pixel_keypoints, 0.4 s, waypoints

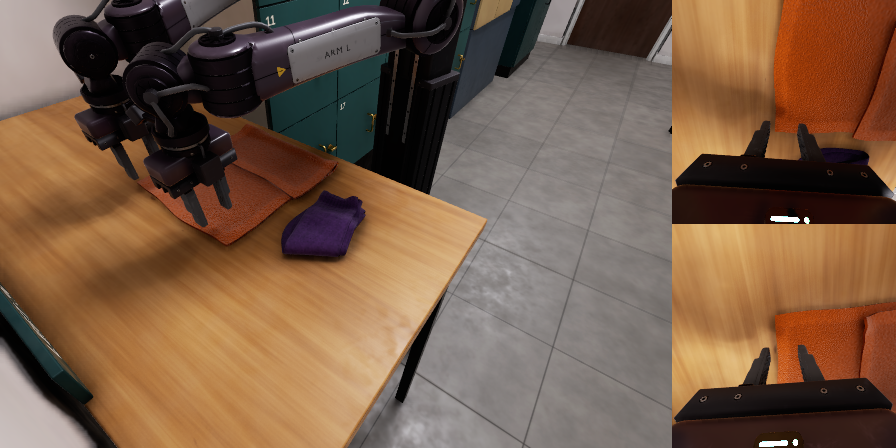R -353 -108 646, -1 67 74, 61 -58 54, 39. L -197 -23 560, 3 69 72, 61 -58 54, 39. Base. Camera 1227, 2 -73 -68

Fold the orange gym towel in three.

R287357558300449551327426549 L355419564391489553364520556 B500500500
